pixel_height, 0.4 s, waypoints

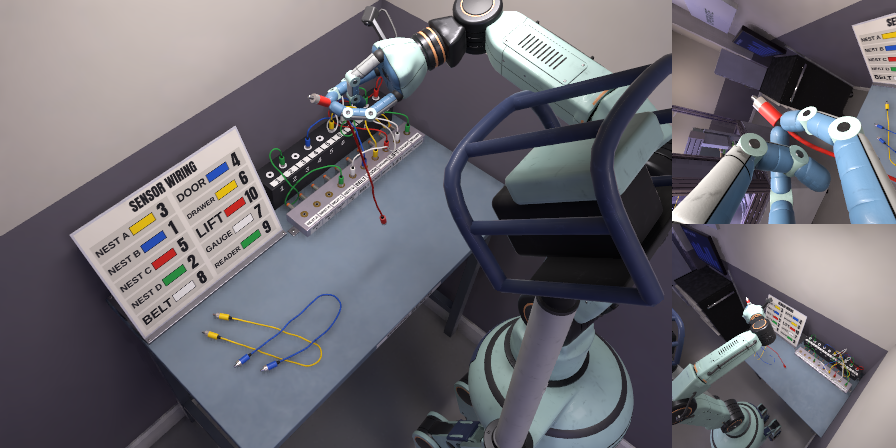R -1 607 678, -87 30 -40, 27 95 12, 14, tips 0 28 101, 8 1 142, -8 0 142. Base. Camera 1240, 0 80 60, 100 0 0

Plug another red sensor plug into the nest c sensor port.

R357082644500500500486t500500500i489499495m512498493
